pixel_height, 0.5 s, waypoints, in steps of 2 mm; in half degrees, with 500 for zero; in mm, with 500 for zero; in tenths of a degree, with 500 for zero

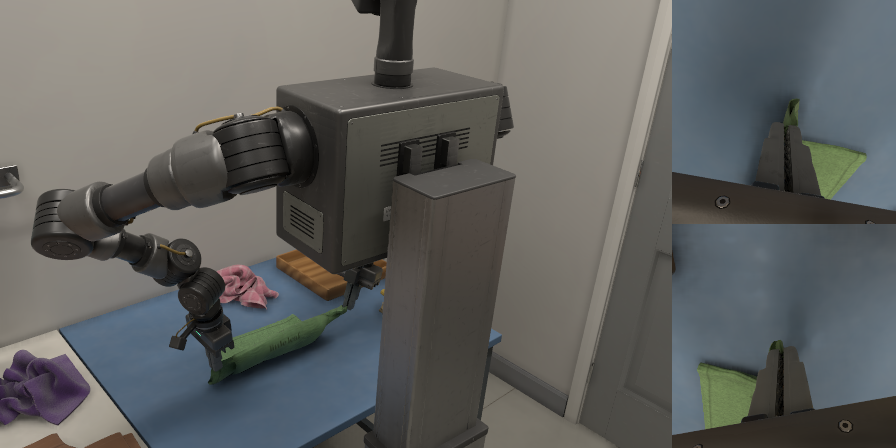R 67 882 1446, -19 98 -5, 86 15 -49, 3. L -230 882 1180, 6 98 18, -67 -9 73, 3. Base. Camera 1755, 2 41 91, 100 -4 0

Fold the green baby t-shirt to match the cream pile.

R361324417498500498499 L227389417498500499499 B500500500
